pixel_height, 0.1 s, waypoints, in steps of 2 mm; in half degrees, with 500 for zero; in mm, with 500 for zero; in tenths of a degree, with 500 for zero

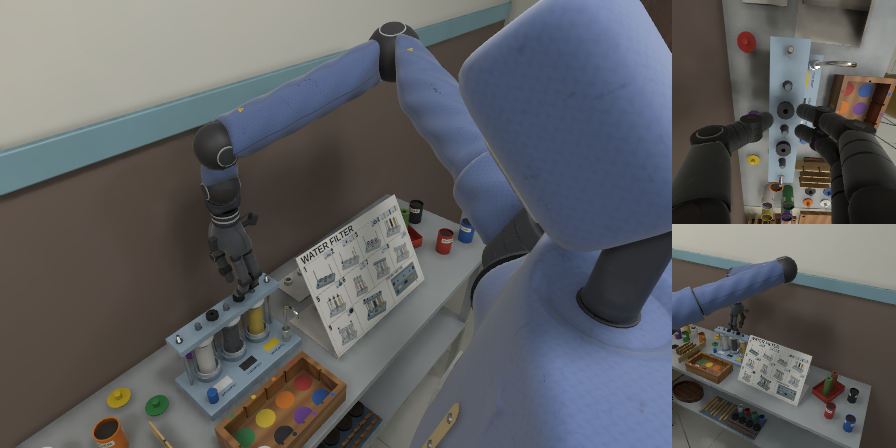R -228 724 769, 0 100 0, 76 0 -65, 28, tips 0 -25 176, 15 25 177, -15 26 177. Base. Camera 1822, 1 58 81, 100 -2 0

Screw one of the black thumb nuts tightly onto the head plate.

R235282546500500500499t500500501i500499500m500499500
